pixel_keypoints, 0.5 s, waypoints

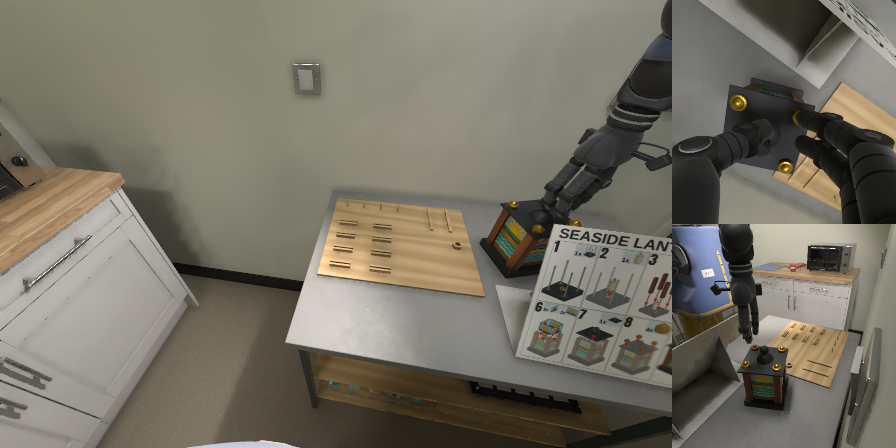R 516 -44 585, 1 74 68, -95 22 -23, 24, tips 0 -24 177, 15 23 178, -15 23 178. Base. Camera 611, -1 -74 -68

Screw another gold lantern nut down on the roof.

R776392500735456521742476478t500500500i500500500m500500500 B500500500
